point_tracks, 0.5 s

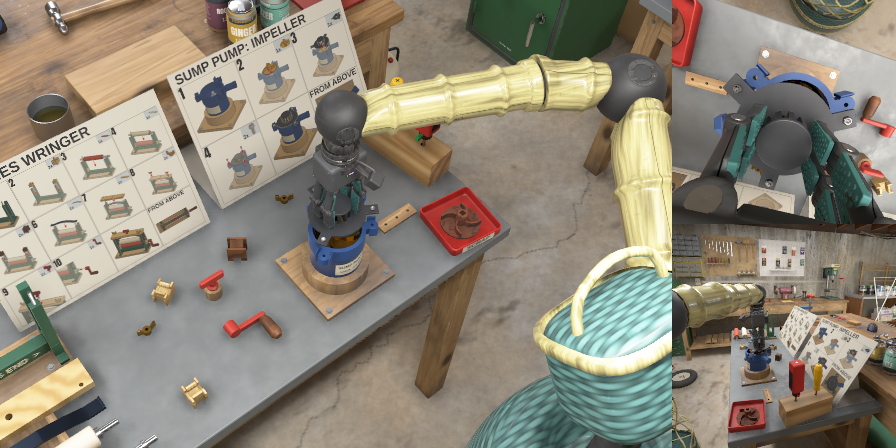R 3 -33 1494, -3 59 81, -78 49 -39, 49. Base. Camera 1371, 3 -59 -80
0: (338.7, 161.9, 1.397)
1: (351.2, 196.1, 1.507)
2: (321.5, 214.2, 1.481)
base: (0.000, 0.000, 0.000)

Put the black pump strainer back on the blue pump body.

0: (339.1, 173.8, 1.400)
1: (349.4, 208.2, 1.508)
2: (324.1, 224.1, 1.485)
